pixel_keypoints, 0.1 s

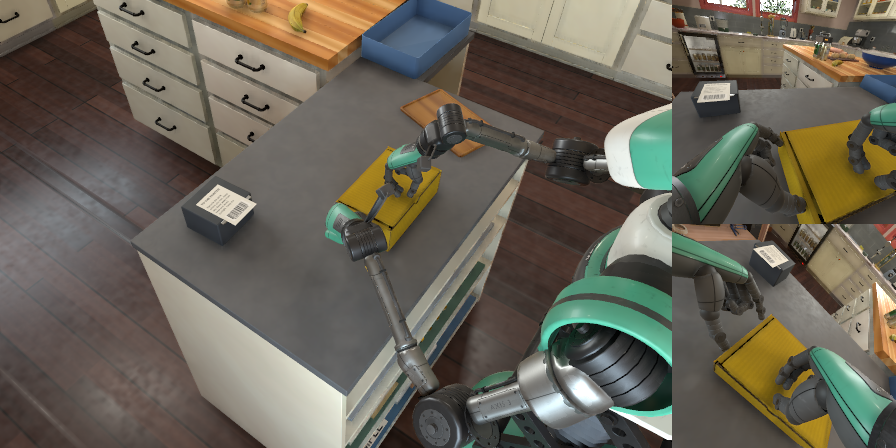R 156 -73 1270, 15 70 70, -88 -23 42, 11, tips 15 35 123, 23 61 124, 6 61 124, -10 40 65, -21 39 59. L 50 -11 1239, 38 7 92, 82 44 -37, 55, tips 15 1 125, 15 -95 125, 6 -44 74, -10 -40 66, -21 -39 59. Base. Camera 1871, 0 -65 -76

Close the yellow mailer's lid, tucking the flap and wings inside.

R568391499575455502559447502t500499501i500502502m500499501r500500500l500500501 L501485500t499500500i500499500m500500500r500500500l500500500 B500500500
